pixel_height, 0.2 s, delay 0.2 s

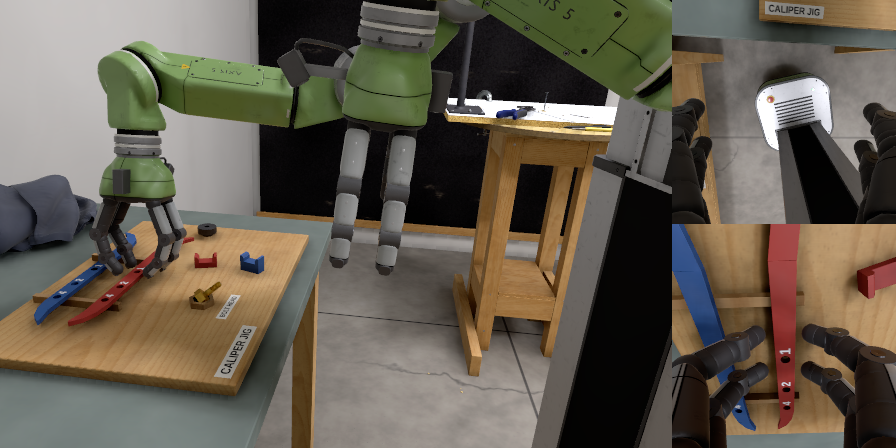R -263 311 645, -2 98 -18, 99 -1 -13, 30, tips 18 -23 146, 18 23 146, -18 23 146, -18 -22 146. L 35 154 437, -8 99 9, 10 -9 99, 126, tips 18 74 147, 18 -74 147, -18 -74 147, -18 74 147. Base. Camera 349, 1 35 94, 100 -4 0

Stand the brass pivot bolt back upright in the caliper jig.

R142243069499507503501t500501500i500500500m500500499r500500500 L367215195 B500500500
